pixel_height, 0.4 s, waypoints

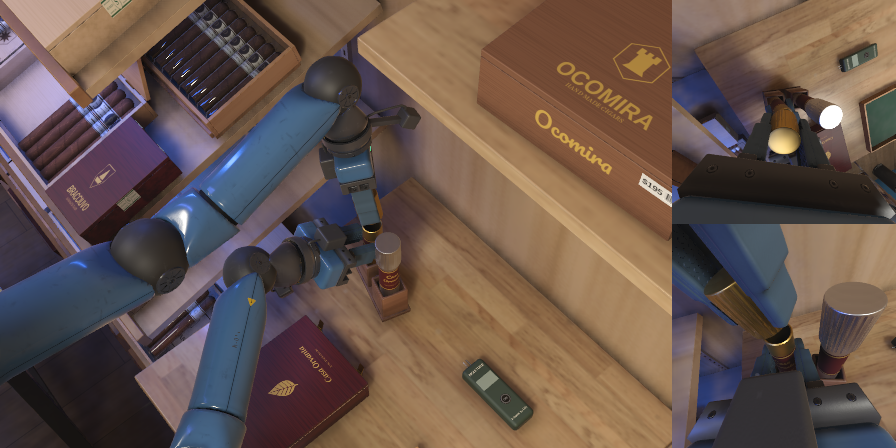R -26 1162 732, 77 43 47, 52 0 -85, 29. L -32 1079 740, 16 97 -18, 8 -20 -98, 36. Camera 1269, -6 83 55, 100 7 0

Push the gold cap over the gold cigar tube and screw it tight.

R373240104499500501491 L367207183500499501491
